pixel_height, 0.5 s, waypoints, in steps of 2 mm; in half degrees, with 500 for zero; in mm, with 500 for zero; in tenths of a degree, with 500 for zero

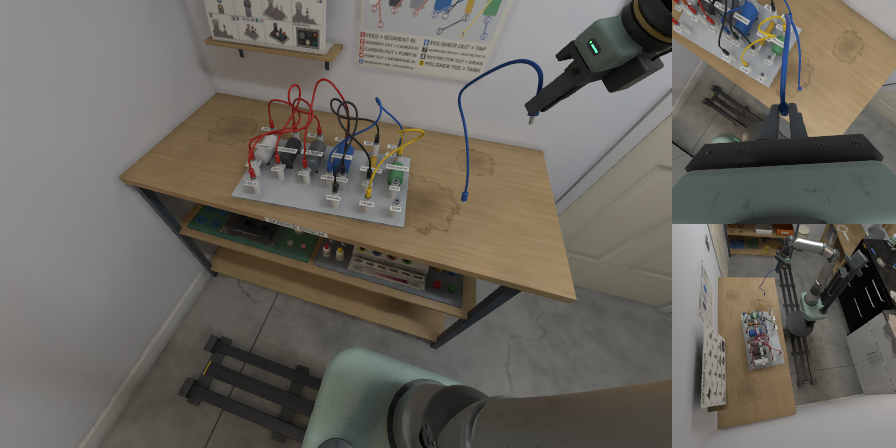R 312 212 385, -17 91 38, 92 1 38, 14. Base. Camera 1421, 0 80 59, 100 0 0

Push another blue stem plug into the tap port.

R521101601501499501487 B500500500
